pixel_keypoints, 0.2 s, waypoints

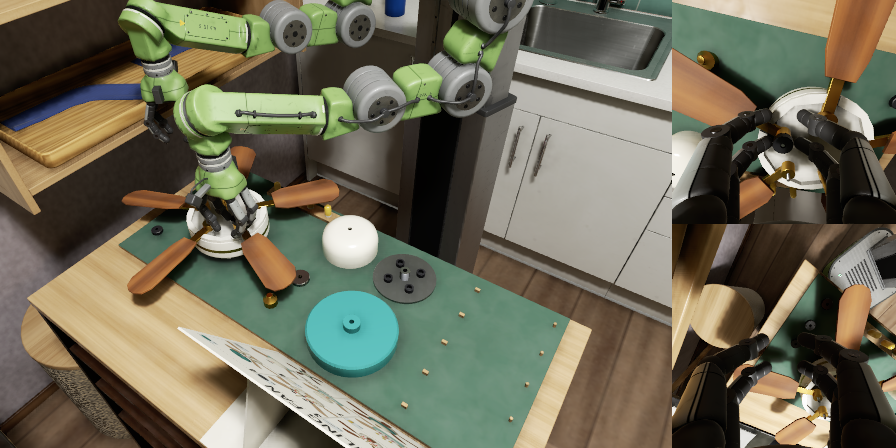R -359 -207 1117, 3 73 69, 100 -2 -2, 31, tips 19 -24 146, 18 23 147, -18 24 146, -18 -23 147. L -211 -2 989, 3 73 69, -90 -28 34, 26, tips 19 21 147, 18 -21 147, -18 -21 147, -18 21 147. Base. Camera 786, -3 -72 -69

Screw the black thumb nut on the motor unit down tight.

R328291498330363500355362499t500500500i500500500m500500500r500500500 L390427499387502487413493512t500503500i500497500m500498500r500504500 B500500500
